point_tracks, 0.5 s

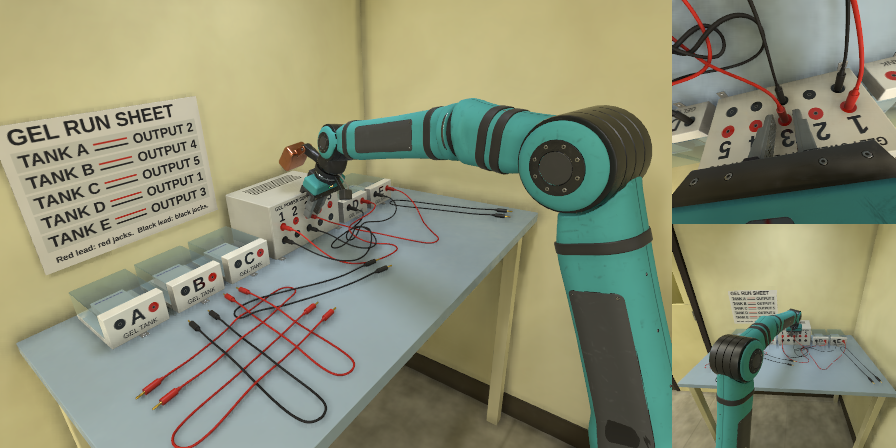R -63 -35 1116, -32 70 64, -64 34 -68, 25. Camera 505, -7 -92 -40
0: (325.0, 175.5, 1.039)
1: (317.2, 207.4, 1.131)
2: (305.8, 212.7, 1.101)

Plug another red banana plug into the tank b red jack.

0: (303.2, 172.0, 0.922)
1: (297.5, 207.2, 1.016)
2: (283.7, 213.1, 0.987)
